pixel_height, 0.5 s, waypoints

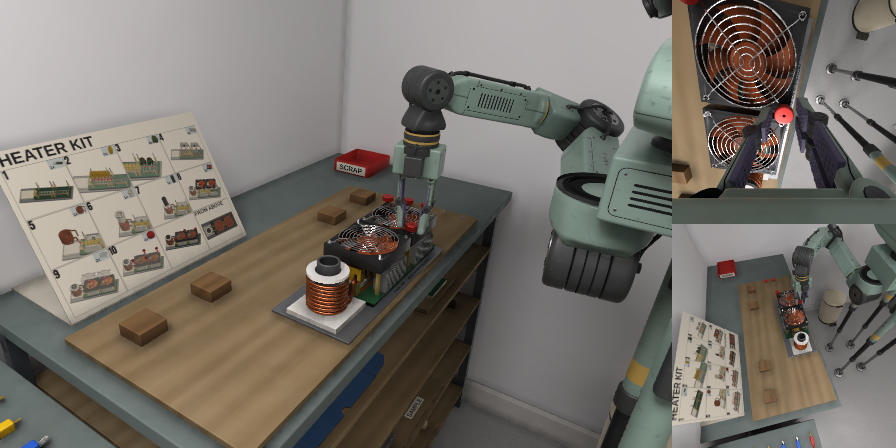R 161 384 853, 0 100 0, 92 0 -39, 30. Base. Camera 514, 2 42 91, 100 -4 0

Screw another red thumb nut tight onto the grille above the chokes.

R412219130500364500500 B500500500
